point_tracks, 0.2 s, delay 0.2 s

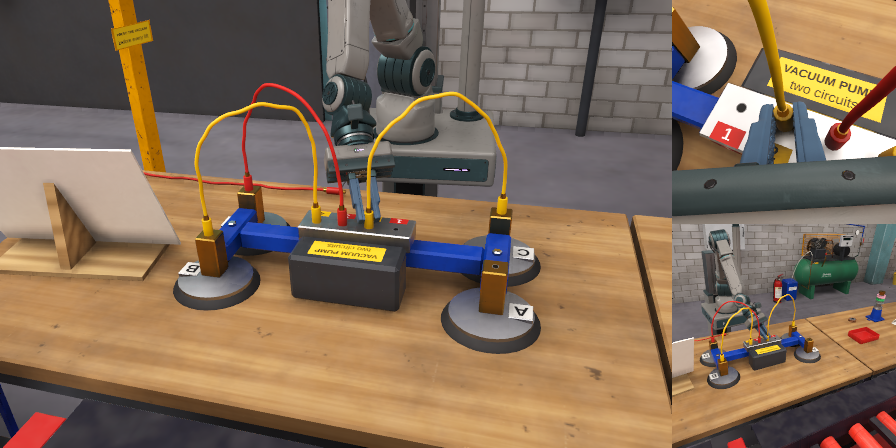R 53 -15 1015, 15 93 -35, -99 11 -13, 15. Base. Camera 606, -4 -87 -49
0: (355.5, 148.8, 1.057)
1: (377.6, 212.5, 1.017)
2: (356.9, 214.9, 1.013)
base: (0.000, 0.000, 0.000)

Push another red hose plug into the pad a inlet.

0: (355.1, 146.4, 1.059)
1: (380.4, 209.5, 1.020)
2: (353.2, 212.6, 1.015)
